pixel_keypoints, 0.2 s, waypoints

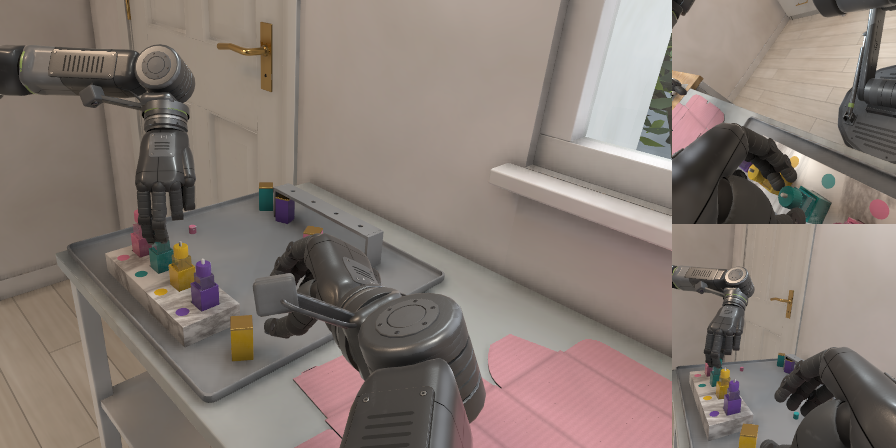R -56 75 551, -58 40 71, 13 -82 56, 36, tips 15 21 124, 21 72 125, 4 72 125, -12 73 122, -28 75 109. L -255 6 799, -6 90 44, -17 -44 88, 23, tips 15 -28 124, 23 -66 125, 6 -66 125, -10 -41 66, -21 -39 59. Base. Camera 472, 5 -90 -44

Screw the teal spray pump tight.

R515549499438654498449571502t500500500i500500500m500499499r500500500l500500500 L315386500324494502322517498t500500500i500501500m500500500r500500500l501501501 B500500500
